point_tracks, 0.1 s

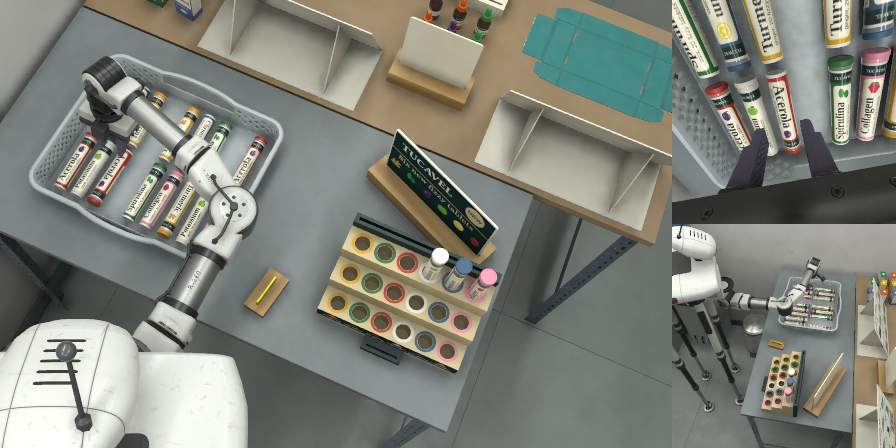R -483 -169 1668, -18 49 85, 91 42 -5, 35. Base. Camera 2494, 7 -37 -93
0: (107.4, 110.4, 1.566)
1: (100.0, 139.4, 1.670)
2: (122.7, 149.9, 1.667)
base: (0.000, 0.000, 0.000)

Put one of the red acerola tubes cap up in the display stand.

0: (86.2, 103.1, 1.591)
1: (80.0, 134.4, 1.692)
2: (102.2, 144.6, 1.688)
